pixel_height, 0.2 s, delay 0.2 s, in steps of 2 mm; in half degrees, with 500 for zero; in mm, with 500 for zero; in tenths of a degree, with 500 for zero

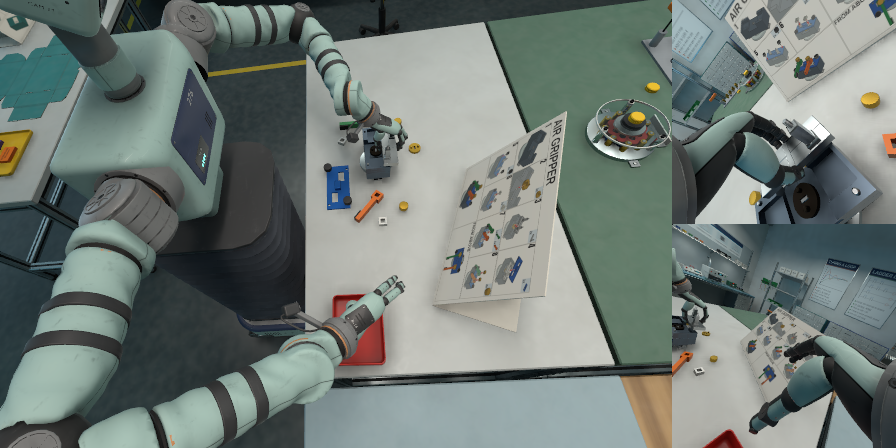R -5 628 174, 13 85 51, 87 -34 35, 81, tips 13 -10 103, 18 89 104, 3 90 105. L 60 757 622, 0 100 0, -100 0 -4, 33, tips 13 -17 104, 18 -63 105, 4 -63 105. Base. Camera 1714, -10 88 46, 99 12 0

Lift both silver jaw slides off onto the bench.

R372294543500500500500 L414161475500500500485t501478494i499514497m500508498 B500500500
